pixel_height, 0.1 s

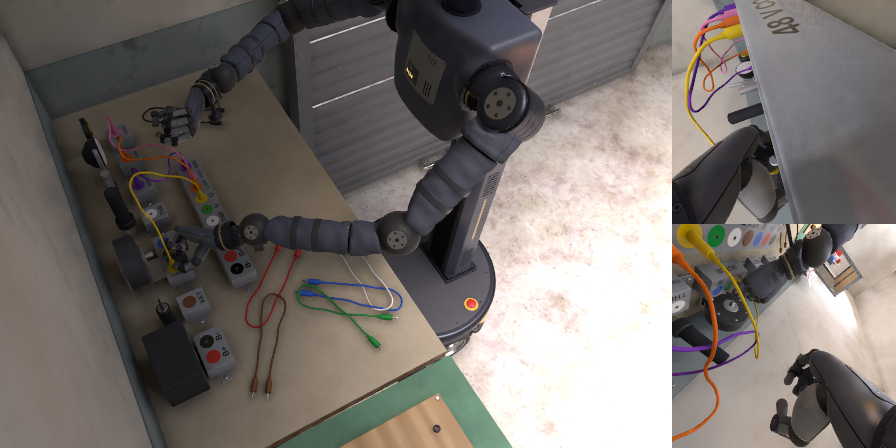R -405 956 918, -90 -12 -42, 42 0 -91, 11, tips 17 29 106, 18 66 108, 6 43 74, -10 40 66, -21 39 60. L -377 1159 691, -68 38 -63, 69 5 -72, 2, tips 14 -36 105, 18 -60 108, 7 -45 63, -10 -43 56, -22 -41 51. Base. Camera 1214, 0 82 57, 100 0 0

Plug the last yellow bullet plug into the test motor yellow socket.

R157126258500500500499t500500500i499500499m500500500l500500500 L168264058500500500504t500501499i500497500m500500500r500500500l500500500 B500500500
